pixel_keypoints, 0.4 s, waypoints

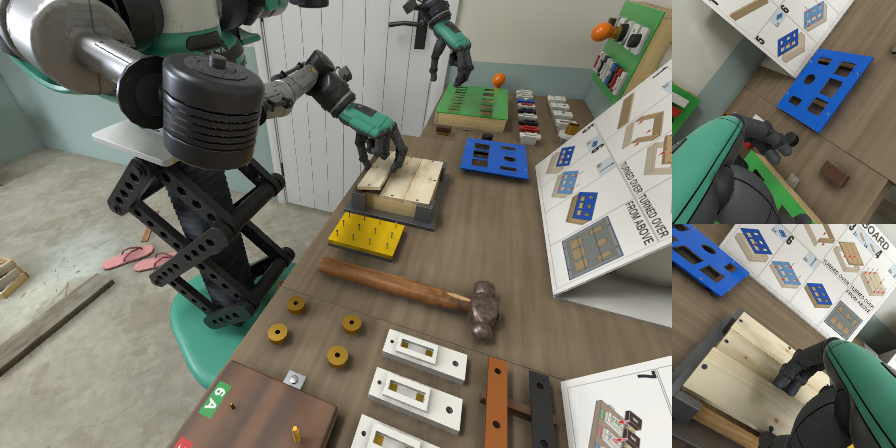R 97 -127 675, 20 82 54, 90 7 -43, 43, tips 15 15 124, 23 73 126, 6 74 125, -10 41 59, -22 40 54. L 303 -399 880, 2 78 62, -70 -44 57, 58, tips 15 -10 124, 24 -84 126, 7 -83 125, -10 -40 66, -21 -39 59. Base. Camera 1185, -2 -78 -62

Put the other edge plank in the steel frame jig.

R536327498533411499554412509t500506499i500497500m500497499r500500500l500500500 L618207500595279503622286497t500501500i500501500m500501500r500500500l500500500 B500500500
